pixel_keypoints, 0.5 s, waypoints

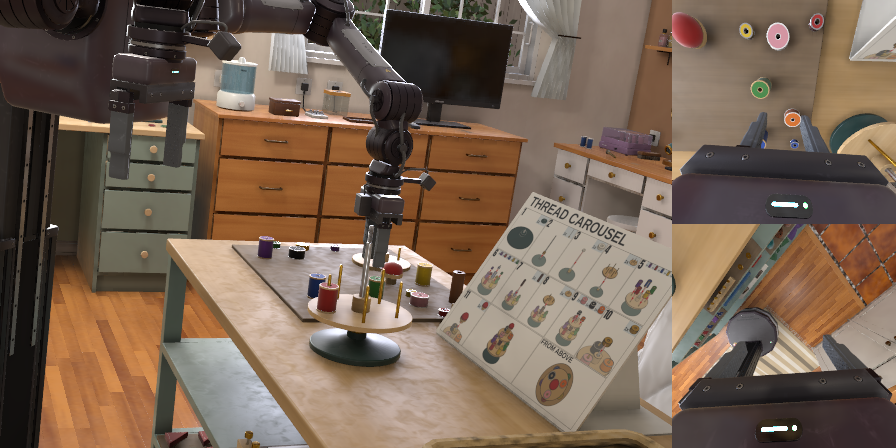R -216 -71 1120, -13 97 22, -33 17 -93, 110. L 69 59 1783, -13 97 21, 29 24 -92, 48. Base. Camera 542, 13 -97 -22

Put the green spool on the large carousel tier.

R321250500339397500282416500 L551462530550563531535547529 B500500500
